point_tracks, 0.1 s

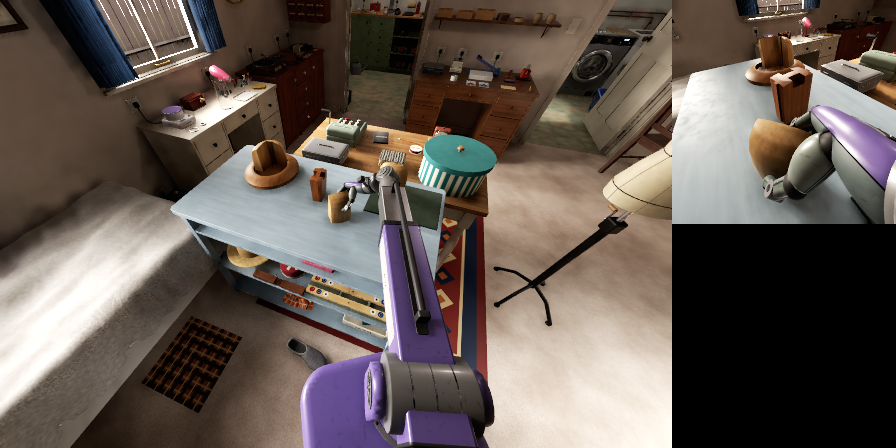R 17 -84 966, -55 75 36, -40 -62 68, 58, tips 15 9 122, 21 83 123, 4 82 123, -12 82 119, -28 83 106. Base. Head -12 49. Camera 754, 0 -66 -75
0: (356.2, 178.6, 0.923)
1: (343.2, 208.1, 0.939)
2: (335.2, 197.4, 0.992)
3: (0.015, 0.009, 0.122)
4: (0.021, 0.083, 0.123)
5: (0.004, 0.082, 0.123)
6: (-0.012, 0.082, 0.119)
7: (-0.028, 0.083, 0.106)
base: (0.000, 0.000, 0.000)
head: (-0.201, 0.849)

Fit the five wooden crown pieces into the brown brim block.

0: (357.0, 176.5, 0.918)
1: (343.7, 206.0, 0.935)
2: (336.0, 195.8, 0.986)
3: (0.015, 0.012, 0.122)
4: (0.021, 0.083, 0.122)
5: (0.004, 0.083, 0.123)
7: (-0.028, 0.084, 0.106)
